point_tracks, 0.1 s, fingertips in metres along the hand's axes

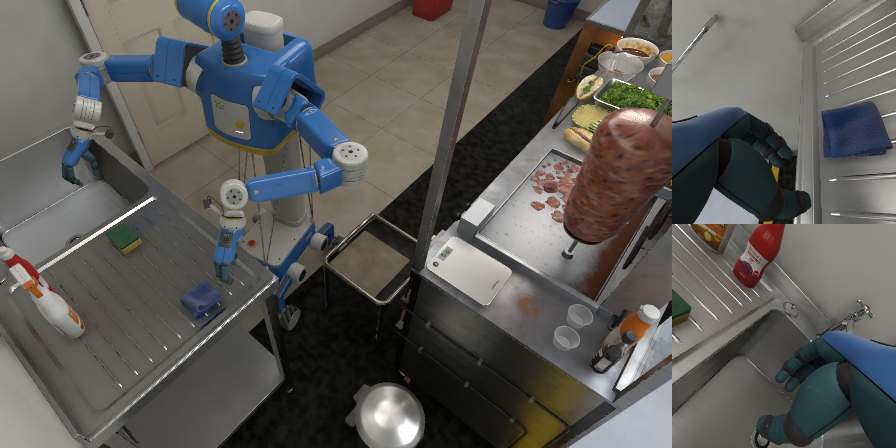R -811 -153 1459, 0 64 77, -63 60 -49, 42, tips 15 18 124, 21 75 125, 4 75 126. L -291 126 1234, 1 64 77, 16 -76 63, 41, tips 15 -19 124, 21 -75 125, 4 -75 125. Base. Camera 2026, -1 -64 -77
0: (68.7, 147.5, 1.367)
1: (94.2, 170.7, 1.474)
2: (77.0, 181.1, 1.444)
3 thumb: (0.015, 0.018, 0.124)
4 index: (0.021, 0.075, 0.125)
5 middle: (0.004, 0.075, 0.126)
10: (220.2, 242.2, 1.141)
11: (232.6, 259.7, 1.253)
12: (225.7, 278.0, 1.214)
13 thumb: (0.015, -0.019, 0.124)
14 index: (0.021, -0.075, 0.125)
15 middle: (0.004, -0.075, 0.125)
base: (0.000, 0.000, 0.000)

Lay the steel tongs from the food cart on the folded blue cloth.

0: (69.3, 147.2, 1.366)
1: (94.7, 170.4, 1.474)
2: (77.5, 180.8, 1.443)
3 thumb: (0.016, 0.018, 0.124)
10: (221.2, 242.2, 1.141)
11: (233.5, 259.7, 1.253)
12: (226.6, 278.0, 1.214)
13 thumb: (0.015, -0.019, 0.125)
base: (-0.046, -0.016, 0.028)
